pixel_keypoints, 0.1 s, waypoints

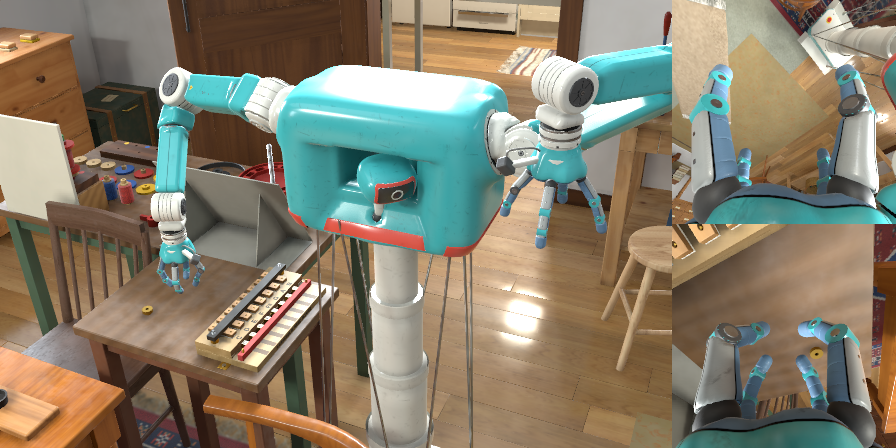R -379 144 1903, 5 86 51, -100 2 8, 46, tips 0 -30 123, 29 0 123, 0 30 123, -29 0 123. L 332 -9 1179, 6 87 50, -89 -18 41, 126, tips 0 73 123, 73 0 123, 0 -73 123, -73 0 123. Base. Camera 1162, -6 -86 -50

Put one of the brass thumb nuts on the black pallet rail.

R327523503346585501323583504i499500500m500500500r501500500 L720384499667478499762502500 B501500500
